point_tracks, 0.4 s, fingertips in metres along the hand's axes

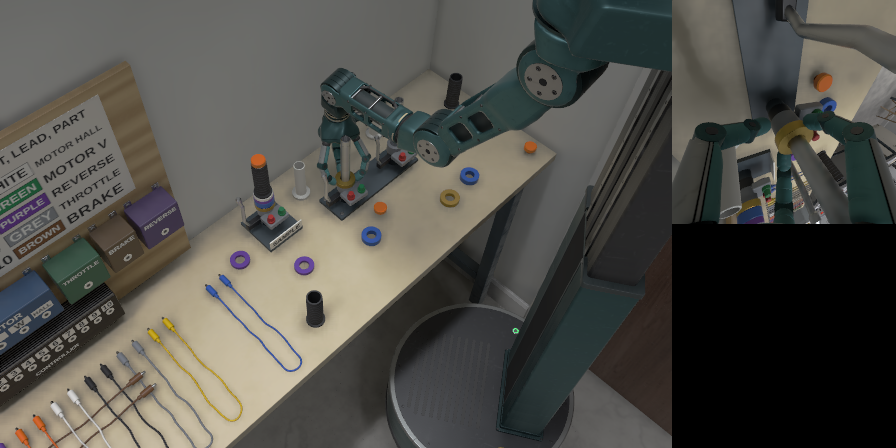R 17 -117 1614, 10 88 47, 21 44 -87, 46, tips 0 -27 149, 30 17 151, -28 16 152. Base. Camera 1338, -1 -57 -82
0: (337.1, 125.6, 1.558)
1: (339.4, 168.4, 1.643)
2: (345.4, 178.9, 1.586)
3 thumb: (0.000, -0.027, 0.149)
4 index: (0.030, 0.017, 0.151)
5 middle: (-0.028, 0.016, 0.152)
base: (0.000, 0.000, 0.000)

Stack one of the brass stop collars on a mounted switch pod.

0: (337.1, 125.9, 1.559)
1: (338.5, 167.1, 1.652)
2: (346.3, 180.9, 1.578)
3 thumb: (0.000, -0.042, 0.152)
4 index: (0.036, 0.020, 0.153)
5 middle: (-0.036, 0.021, 0.153)
